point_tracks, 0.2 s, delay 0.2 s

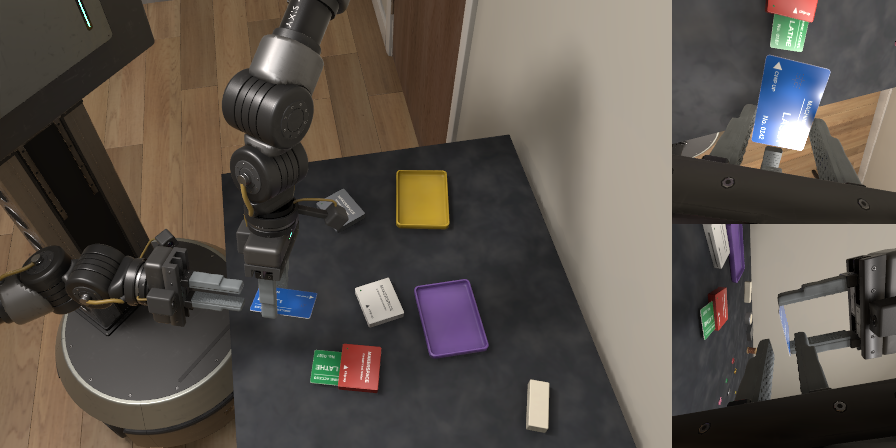R -145 102 942, 98 12 -13, 2 -82 -57, 22. L -86 99 927, -2 82 57, -18 56 -81, 53. Camera 955, -4 -58 -82
0: (153.9, 283.2, 0.958)
1: (234.4, 305.0, 0.954)
2: (232.5, 282.9, 0.930)
10: (271.1, 223.7, 0.858)
11: (267.5, 310.8, 0.897)
12: (280.5, 277.0, 0.956)

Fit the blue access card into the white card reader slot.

0: (171.0, 285.2, 0.953)
1: (251.9, 307.2, 0.950)
2: (250.4, 285.0, 0.926)
10: (271.3, 223.7, 0.858)
11: (268.1, 309.6, 0.899)
12: (280.2, 278.0, 0.955)
